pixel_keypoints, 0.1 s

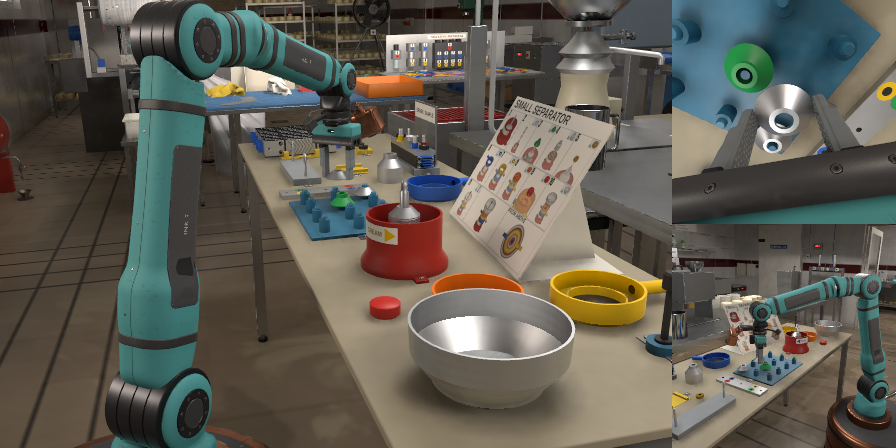R 4 -122 1619, 3 95 30, -85 -13 52, 57. Camera 445, -3 -95 -30

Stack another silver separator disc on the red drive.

R506340460520419461495415460
